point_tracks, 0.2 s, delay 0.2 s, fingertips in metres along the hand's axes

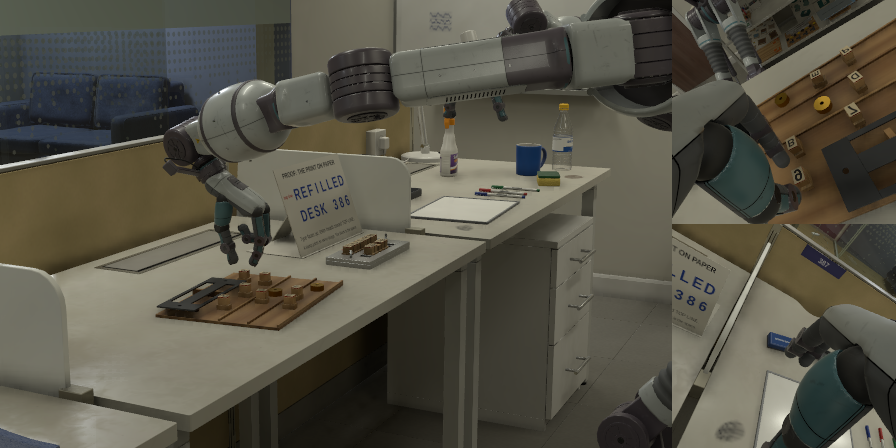R 332 -265 2579, 1 98 20, -81 -12 58, 119, tips 21 -14 152, 30 130 154, 6 130 155. L -183 63 2139, 1 98 22, -96 -6 29, 11, tips 21 -36 153, 23 -80 155, 9 -55 93. Base. Camera 555, 0 -98 -20
0: (475.4, 60.9, 2.554)
1: (500.5, 113.4, 2.538)
2: (449.0, 110.1, 2.619)
3 thumb: (0.021, -0.014, 0.152)
4 index: (0.030, 0.130, 0.154)
5 middle: (0.006, 0.130, 0.155)
10: (241.1, 195.4, 2.113)
11: (235.4, 254.4, 2.144)
12: (249.8, 255.4, 2.135)
13 thumb: (0.021, -0.036, 0.153)
14 index: (0.023, -0.080, 0.155)
15 middle: (0.009, -0.055, 0.093)
base: (0.000, 0.000, 0.000)

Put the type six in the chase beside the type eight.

0: (475.5, 60.9, 2.554)
1: (500.6, 113.4, 2.539)
2: (449.1, 110.1, 2.619)
10: (241.6, 196.9, 2.111)
11: (235.2, 255.9, 2.141)
12: (250.0, 257.1, 2.132)
13 thumb: (0.021, -0.035, 0.153)
14 index: (0.024, -0.080, 0.155)
